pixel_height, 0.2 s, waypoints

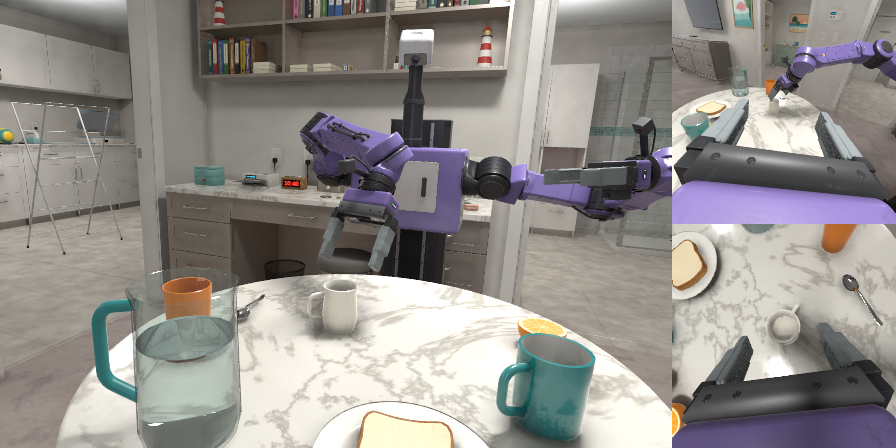R 31 204 697, -33 83 -45, -80 0 60, 94. L 427 58 754, -99 7 -11, -10 9 99, 94. Camera 329, 1 21 98, 100 -3 0

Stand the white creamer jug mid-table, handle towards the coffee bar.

R345279088499498500500 L567176271
